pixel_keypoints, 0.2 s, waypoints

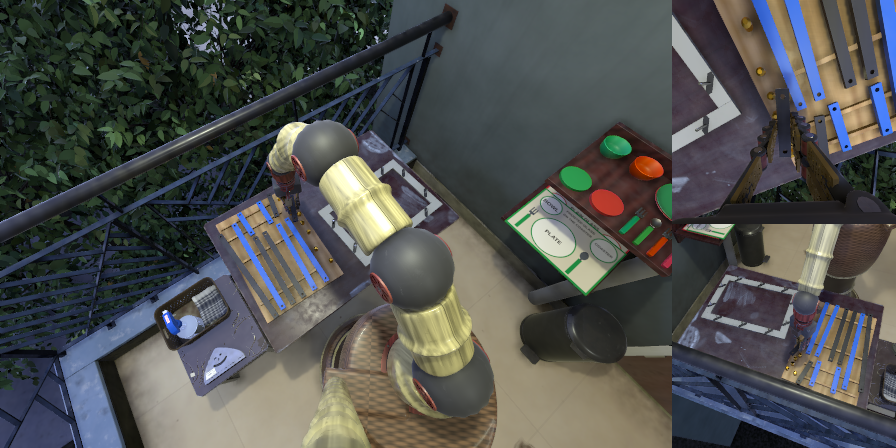R -169 -71 1101, -1 42 91, -98 19 -10, 20. Base. Camera 1681, 0 -43 -90

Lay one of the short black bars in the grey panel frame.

R467446501473470500466471502 B500500500
